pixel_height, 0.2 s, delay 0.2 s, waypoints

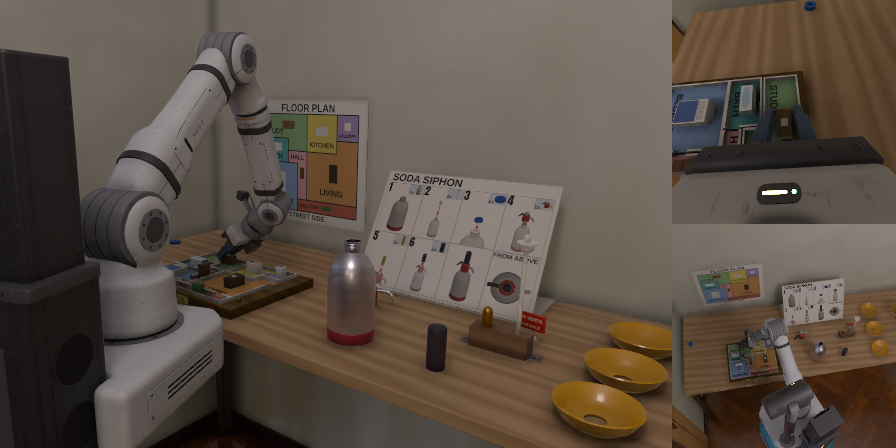R -279 376 1358, -62 64 45, 60 0 80, 29. Base. Camera 422, 0 21 98, 100 -2 0

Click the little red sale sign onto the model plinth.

R226246064501499499500 B500500500
